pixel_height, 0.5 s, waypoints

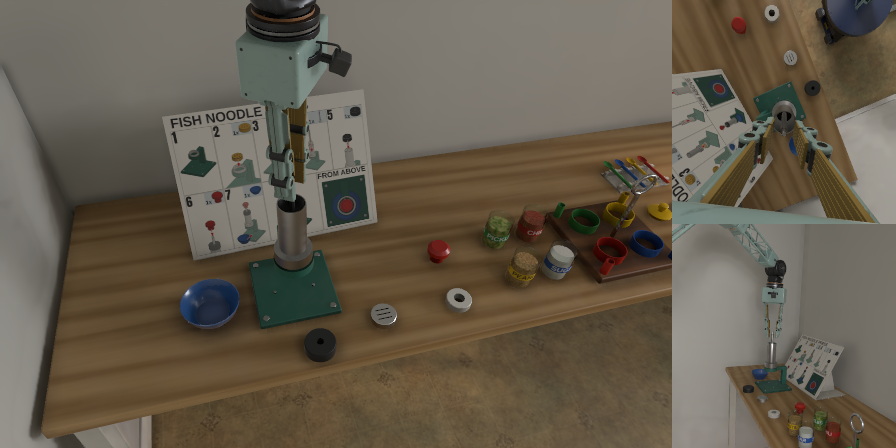R -56 495 600, 0 100 0, -29 0 -96, 36. Camera 802, 2 70 71, 100 -3 0

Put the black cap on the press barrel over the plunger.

R307185350500457500547
